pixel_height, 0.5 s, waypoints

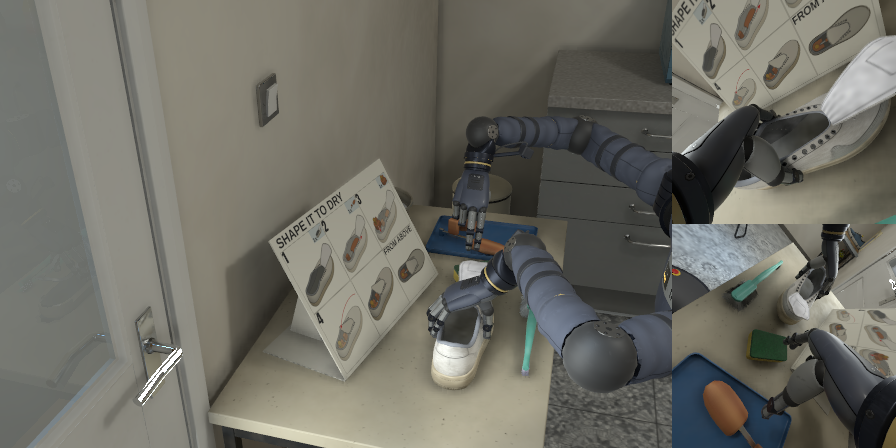R 284 808 1466, -4 99 11, -25 10 -96, 96, tips 14 -13 123, 24 106 124, 7 106 125, -10 41 66, -22 40 59. L 210 849 1151, 1 100 2, 94 0 -34, 79, tips 16 -2 124, 21 -97 126, 4 -94 126, -13 -93 122, -28 -94 107. Camera 905, -2 47 88, 100 4 0

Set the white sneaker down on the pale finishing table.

R474230097t500500500i500500500m500500500r500500499l500500500 L462328056500500500515t499514499i500493498m500491500r500491500l500493496
